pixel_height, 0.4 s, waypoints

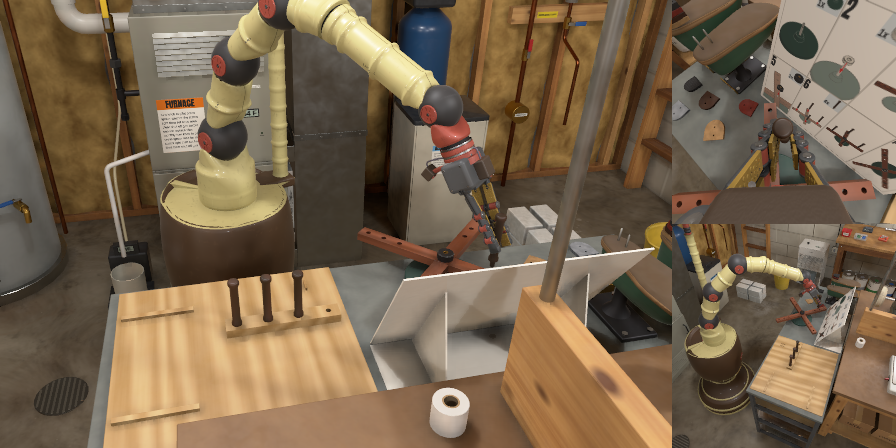R 315 628 979, 43 85 -30, -57 -1 -82, 15. Base. Camera 793, 1 52 85, 100 -1 0

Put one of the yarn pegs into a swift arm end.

R516252133500485499494 B501500500
